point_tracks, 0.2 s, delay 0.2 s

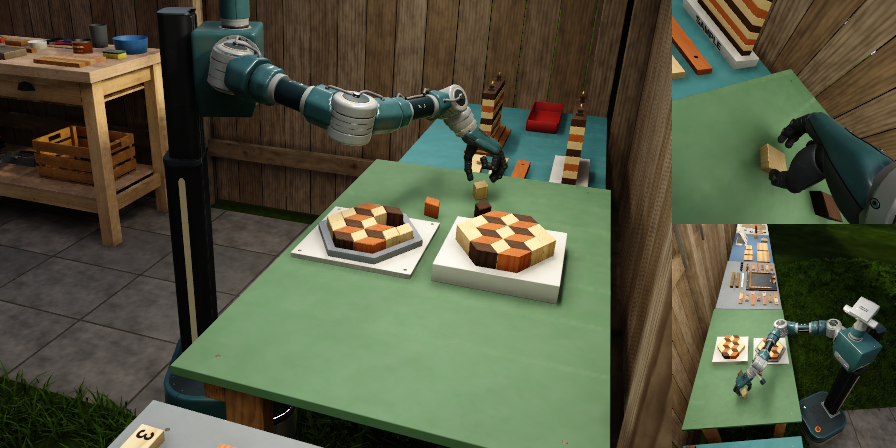R 376 -124 1726, -1 91 42, 100 1 0, 42, tips 15 18 125, 24 75 125, 6 75 126, -10 40 66, -21 39 59. Base. Camera 650, 1 -91 -41
0: (485.9, 129.6, 1.675)
1: (469.0, 174.6, 1.726)
2: (493.0, 174.9, 1.726)
3: (0.015, 0.018, 0.125)
4: (0.024, 0.075, 0.125)
5: (0.006, 0.075, 0.126)
6: (-0.010, 0.040, 0.066)
7: (-0.021, 0.039, 0.059)
base: (0.000, 0.000, 0.000)

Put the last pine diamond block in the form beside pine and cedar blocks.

0: (485.1, 138.2, 1.685)
1: (470.5, 182.7, 1.735)
2: (489.8, 182.9, 1.735)
3: (0.015, 0.024, 0.125)
4: (0.024, 0.069, 0.125)
5: (0.006, 0.069, 0.125)
6: (-0.011, 0.040, 0.066)
7: (-0.021, 0.038, 0.059)
